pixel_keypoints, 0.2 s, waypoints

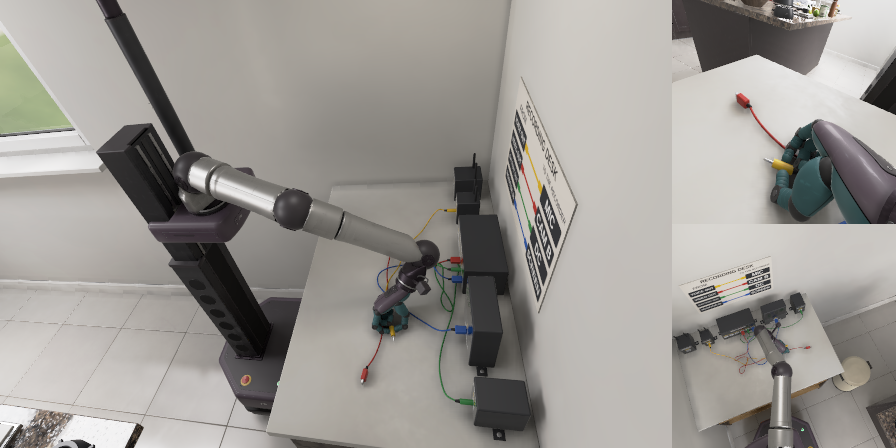R 152 296 999, 18 94 30, -98 17 7, 3, tips 18 33 106, 19 58 108, 6 43 74, -10 40 66, -22 39 59. Base. Camera 911, -18 -71 -68

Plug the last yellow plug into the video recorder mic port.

R548603500558660500553662500t500502500i500496499m500500499r500500499l500500500 B500500500
